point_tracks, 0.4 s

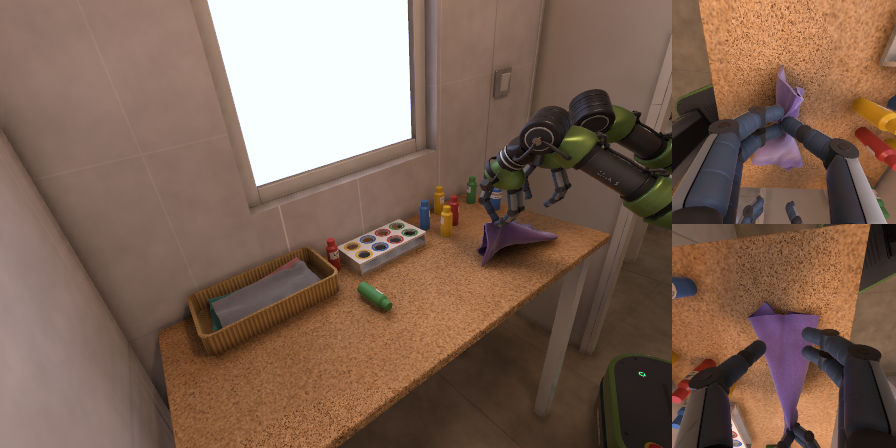R 545 -72 865, 12 87 48, 53 35 -77, 39, tips 0 -28 146, 12 28 146, -12 27 147. L 396 -12 791, 12 87 48, -53 -35 77, 0, tips 0 6 142, 12 -9 145, -12 -8 145. Base. Camera 517, -13 -88 -45
0: (547.1, 152.4, 0.808)
1: (527.5, 192.9, 0.888)
2: (549.8, 199.2, 0.843)
3: (0.000, -0.028, 0.146)
4: (0.012, 0.028, 0.146)
5: (-0.012, 0.027, 0.147)
10: (503.2, 171.6, 0.733)
11: (493.0, 216.7, 0.798)
12: (500.5, 219.5, 0.783)
13: (0.000, 0.006, 0.142)
14: (0.012, -0.009, 0.145)
15: (-0.012, -0.008, 0.145)
base: (0.000, 0.000, 0.000)

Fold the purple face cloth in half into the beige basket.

0: (540.5, 162.6, 0.812)
1: (522.5, 202.6, 0.890)
2: (544.5, 208.9, 0.844)
3: (0.000, -0.029, 0.146)
5: (-0.012, 0.028, 0.146)
10: (497.2, 181.9, 0.738)
11: (488.3, 226.2, 0.801)
12: (495.7, 229.0, 0.786)
13: (0.000, -0.003, 0.138)
14: (0.012, 0.000, 0.142)
15: (-0.012, 0.000, 0.141)
